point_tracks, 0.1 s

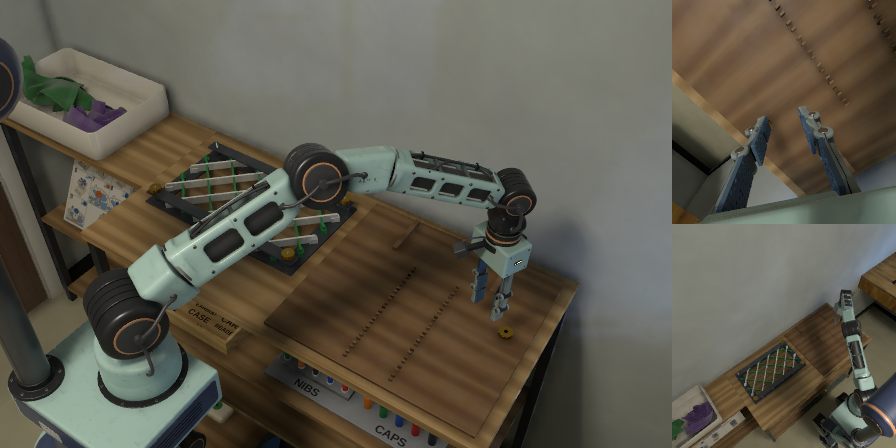R 301 154 1407, -1 74 67, -52 -58 63, 44. Base. Camera 1147, 0 -74 -67
0: (496.6, 258.0, 1.326)
1: (497.7, 311.3, 1.387)
2: (476.5, 290.5, 1.427)
base: (0.000, 0.000, 0.000)

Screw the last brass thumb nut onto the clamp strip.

0: (517.1, 264.9, 1.317)
1: (519.3, 317.3, 1.380)
2: (494.6, 297.9, 1.417)
